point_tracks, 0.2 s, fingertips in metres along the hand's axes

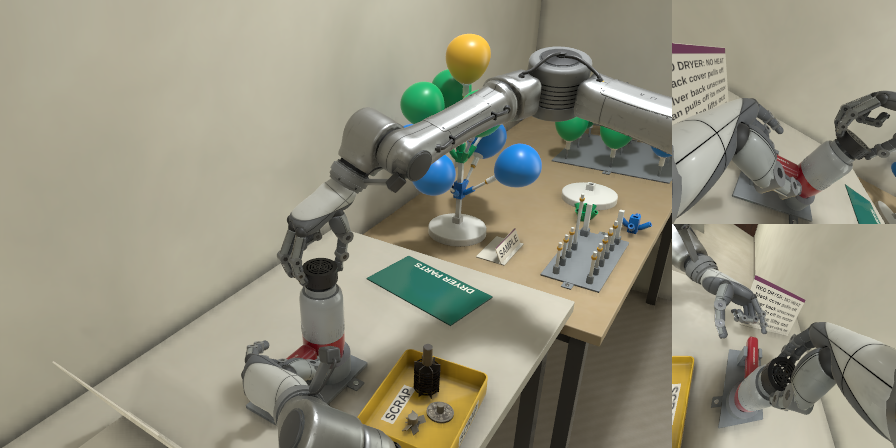R -26 75 977, 4 89 46, -92 22 -33, 49, tips 13 18 134, 26 83 135, 7 84 135, -11 46 60. L -65 192 896, 28 -12 95, 96 10 -27, 55, tips 11 -2 134, 16 -100 135, 6 -47 80, -11 -44 71. Base. Camera 735, -4 -89 -46
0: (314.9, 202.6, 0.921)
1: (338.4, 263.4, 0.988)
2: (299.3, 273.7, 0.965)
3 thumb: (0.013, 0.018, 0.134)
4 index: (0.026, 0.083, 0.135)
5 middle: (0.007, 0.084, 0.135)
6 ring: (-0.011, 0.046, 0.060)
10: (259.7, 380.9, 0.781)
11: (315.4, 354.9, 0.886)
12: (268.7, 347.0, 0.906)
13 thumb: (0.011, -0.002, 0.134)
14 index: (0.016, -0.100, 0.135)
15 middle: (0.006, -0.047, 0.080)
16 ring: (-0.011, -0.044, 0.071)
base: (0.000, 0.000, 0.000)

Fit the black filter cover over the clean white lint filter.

0: (314.6, 206.0, 0.924)
1: (334.0, 267.6, 0.989)
2: (303.3, 275.7, 0.970)
3 thumb: (0.016, 0.060, 0.120)
4 index: (0.023, 0.060, 0.130)
5 middle: (0.006, 0.060, 0.127)
10: (259.5, 381.0, 0.782)
11: (315.4, 355.0, 0.886)
12: (268.5, 347.1, 0.906)
15 middle: (0.006, -0.047, 0.079)
